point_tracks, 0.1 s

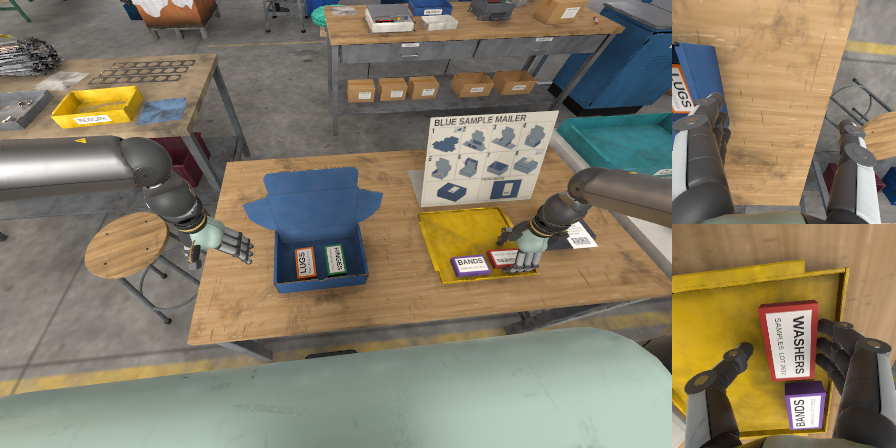R 536 96 761, 1 56 83, 7 82 -56, 73, tips 0 -46 145, 23 44 147, 0 45 146, -23 45 146. L -304 80 636, -2 56 83, -99 7 -7, 126, tips 0 76 145, 23 -73 146, 0 -74 146, -23 -74 146. Base. Head -6 56. Camera 1490, 0 -56 -83
0: (531.6, 233.3, 0.662)
1: (499.7, 240.8, 0.787)
2: (513.5, 267.4, 0.735)
3: (0.000, -0.046, 0.145)
4: (0.023, 0.044, 0.147)
5: (0.000, 0.045, 0.146)
6: (-0.023, 0.045, 0.146)
10: (198.1, 228.9, 0.537)
11: (189.8, 256.0, 0.631)
12: (247.3, 251.3, 0.641)
13: (0.000, 0.076, 0.145)
14: (0.023, -0.073, 0.146)
15: (0.000, -0.074, 0.146)
16: (-0.023, -0.074, 0.146)
base: (0.000, 0.000, 0.000)
head: (-0.105, 0.976)

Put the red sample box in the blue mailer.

0: (531.4, 233.4, 0.662)
1: (499.9, 241.5, 0.786)
2: (512.9, 266.7, 0.737)
3: (0.000, -0.042, 0.145)
4: (0.023, 0.041, 0.147)
5: (0.000, 0.041, 0.146)
6: (-0.023, 0.041, 0.146)
10: (198.0, 228.9, 0.537)
11: (189.8, 255.9, 0.632)
12: (247.2, 251.3, 0.642)
14: (0.023, -0.074, 0.146)
15: (0.000, -0.074, 0.147)
head: (-0.103, 0.976)
